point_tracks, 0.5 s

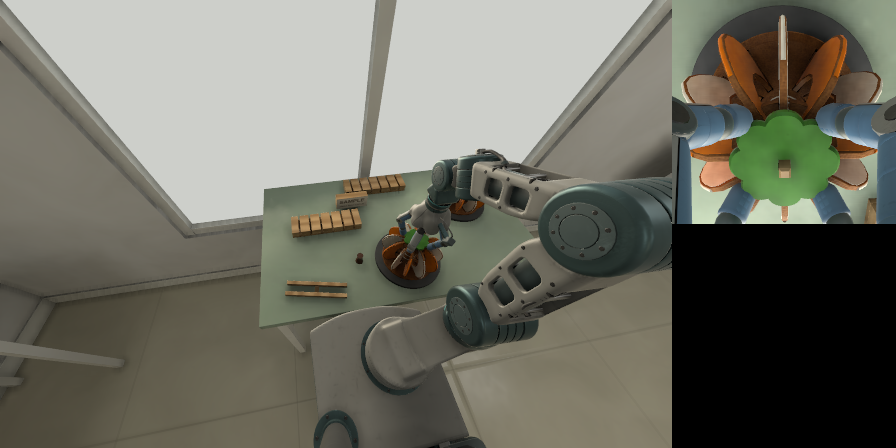R 257 46 707, -1 60 80, -81 -48 34, 70, tips 0 -44 157, 44 0 157, 0 46 157, -45 0 157. Base. Camera 724, 0 -60 -80
0: (429.9, 213.7, 0.610)
1: (430.0, 245.0, 0.691)
2: (403.4, 230.6, 0.722)
3: (0.000, -0.044, 0.157)
4: (0.044, 0.000, 0.157)
5: (0.000, 0.046, 0.157)
6: (-0.045, 0.000, 0.157)
base: (0.000, 0.000, 0.000)

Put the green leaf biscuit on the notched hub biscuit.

0: (429.8, 213.8, 0.611)
1: (430.7, 245.4, 0.691)
2: (402.7, 230.2, 0.723)
3: (0.000, -0.047, 0.157)
4: (0.048, 0.000, 0.157)
5: (0.000, 0.049, 0.157)
6: (-0.048, 0.000, 0.157)
